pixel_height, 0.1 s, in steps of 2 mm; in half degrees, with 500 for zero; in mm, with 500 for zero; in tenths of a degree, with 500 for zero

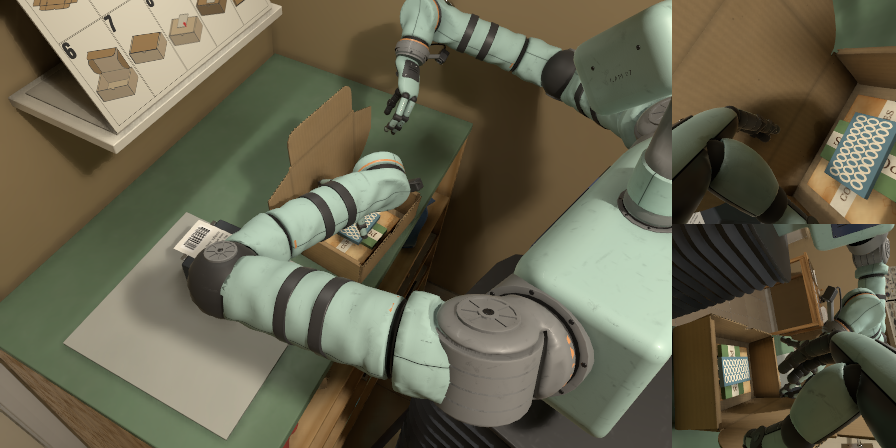R 128 697 838, -41 89 -18, 4 -18 -98, 57, tips 13 5 104, 18 74 105, 3 74 105. L 39 766 649, 0 100 0, 59 0 -81, 81, tips 11 20 99, 18 -97 101, 3 -99 100. Base. Camera 1695, 2 77 63, 100 -3 0

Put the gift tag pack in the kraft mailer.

R389118499500500500501t500500500i500500500m500500500 L336219466501527500500t499502499i500497498m500499500
